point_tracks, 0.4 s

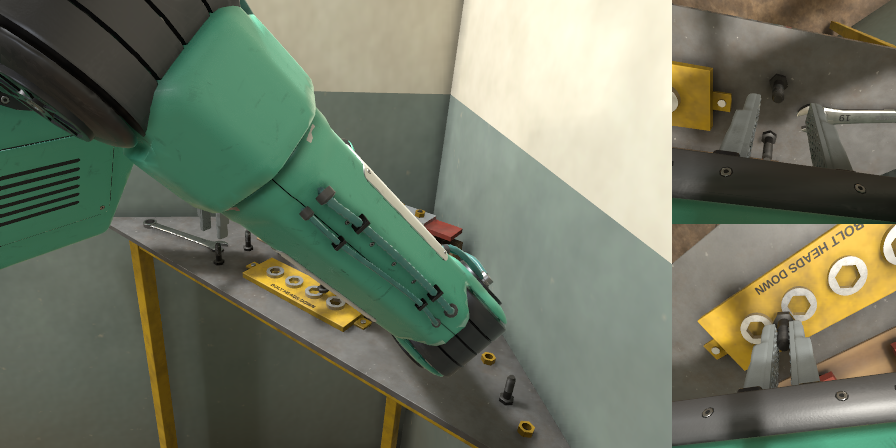R -21 88 918, -5 90 44, -48 -41 78, 10. L -239 7 1016, -5 89 45, -78 -32 54, 40. Base. Camera 1403, 4 -89 -45
0: (325.4, 211.1, 0.865)
1: (326.8, 276.8, 0.906)
2: (319.0, 268.6, 0.930)
10: (209.4, 169.1, 0.963)
11: (203.0, 221.9, 1.033)
12: (222.8, 231.7, 1.000)
base: (0.000, 0.000, 0.000)

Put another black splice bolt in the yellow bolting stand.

0: (316.7, 207.8, 0.873)
1: (317.0, 271.8, 0.918)
2: (312.3, 266.3, 0.934)
10: (209.3, 168.9, 0.963)
11: (202.9, 221.7, 1.033)
12: (222.7, 231.5, 1.000)
